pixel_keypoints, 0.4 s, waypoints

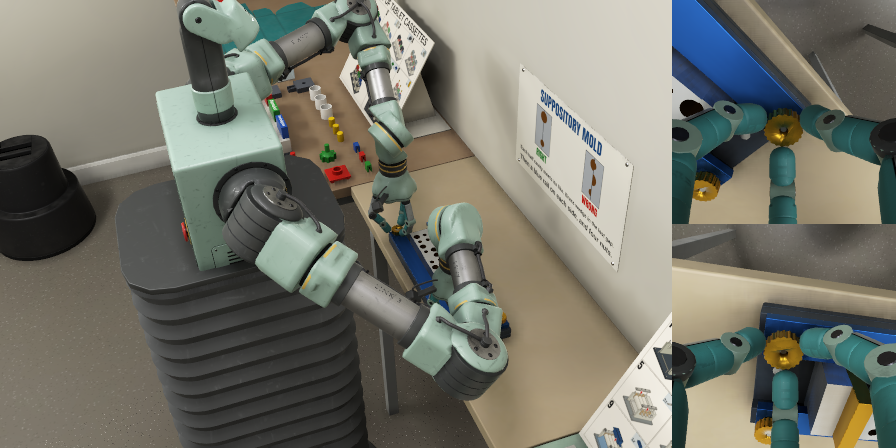R 230 191 1536, 10 79 61, 9 -62 78, 26, tips 0 -22 147, 18 10 147, -17 11 146. L 135 4 1792, 10 79 61, -99 12 0, 26, tips 0 20 146, 18 -11 147, -18 -11 146. Base. Camera 1164, -10 -79 -61

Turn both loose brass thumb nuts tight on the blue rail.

R618576499631652503607642495t500500500i502501500m499500500 L556434500556511489563489510t500502500i501500500m499499500 B500500500
